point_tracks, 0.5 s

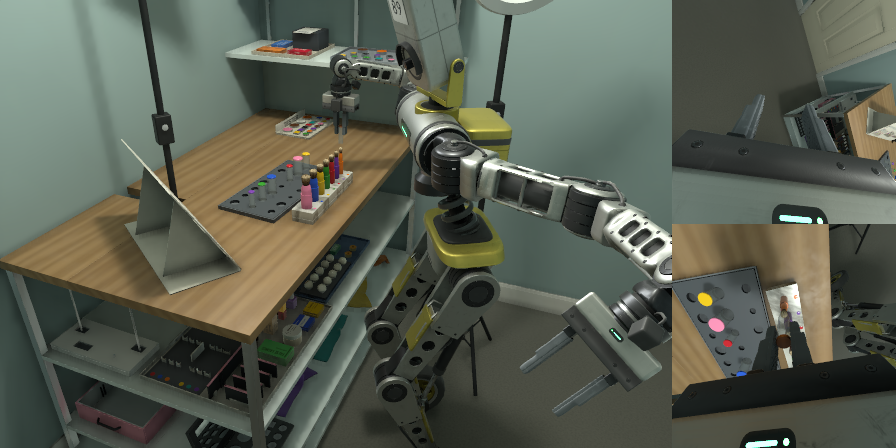R 16 -309 1798, 0 87 49, 92 19 -34, 16. L 266 205 690, -71 66 26, -50 -73 47, 50. Base. Camera 1606, 0 -87 -49
0: (339.9, 93.4, 1.739)
1: (334.7, 128.6, 1.804)
2: (344.9, 130.1, 1.791)
10: (626.0, 327.8, 0.658)
11: (527.0, 361.6, 0.706)
12: (564.9, 409.8, 0.673)
base: (0.000, 0.000, 0.000)

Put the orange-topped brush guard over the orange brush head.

0: (339.7, 97.5, 1.744)
1: (336.8, 132.8, 1.806)
2: (342.4, 133.6, 1.800)
10: (625.9, 328.2, 0.658)
11: (526.9, 362.0, 0.706)
12: (564.8, 410.2, 0.673)
